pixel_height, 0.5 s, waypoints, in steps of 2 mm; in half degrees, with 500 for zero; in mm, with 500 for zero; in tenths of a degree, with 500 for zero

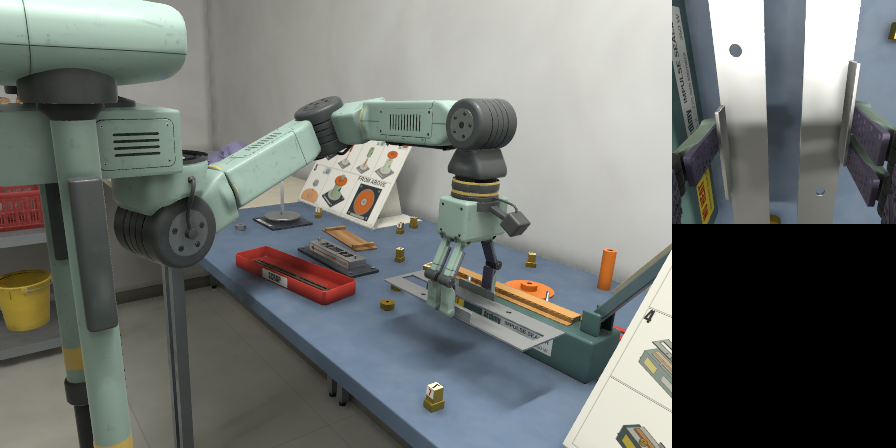R 195 294 688, 0 100 0, -83 0 -55, 85. Base. Camera 1246, 1 27 96, 100 -2 0

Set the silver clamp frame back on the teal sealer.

R485253495500500500490 B500500500
